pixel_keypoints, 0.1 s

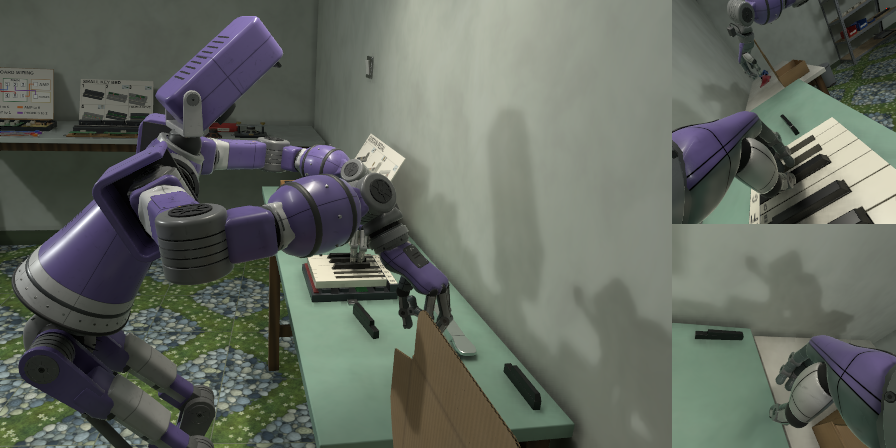R 137 164 926, -5 95 31, 82 21 -53, 27, tips 15 26 125, 24 68 126, 6 68 125, -10 40 66. L 48 81 1404, -6 99 13, -18 -14 97, 7, tips 15 -36 124, 23 -57 125, 6 -58 125, -10 -40 66. Base. Camera 1415, 5 -95 -32

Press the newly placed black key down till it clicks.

R590546500t500501500i500500499m500500500r500500499 L522474491518544497519547502t500498500i500505500m500505500r500500500
